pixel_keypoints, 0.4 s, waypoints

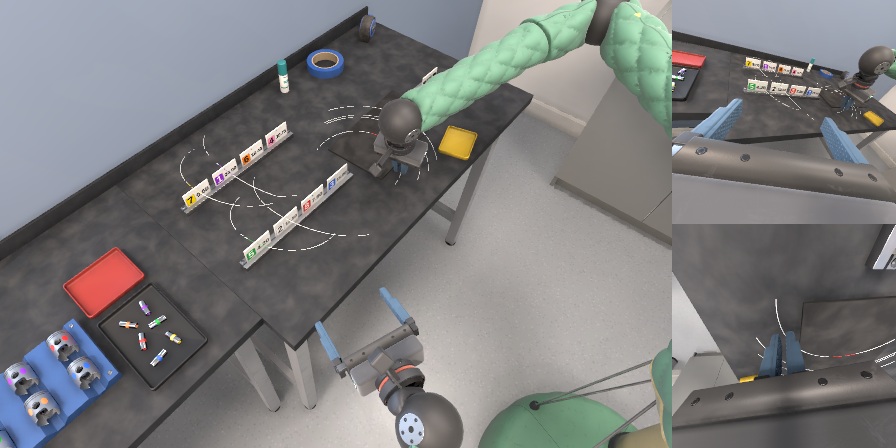R 158 -137 1060, 14 32 94, -89 -38 26, 8. L 30 146 714, -44 -59 67, 88 -43 20, 110. Camera 826, -1 -57 -82

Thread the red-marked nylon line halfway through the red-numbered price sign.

R564388518571425516557419517 L556720500
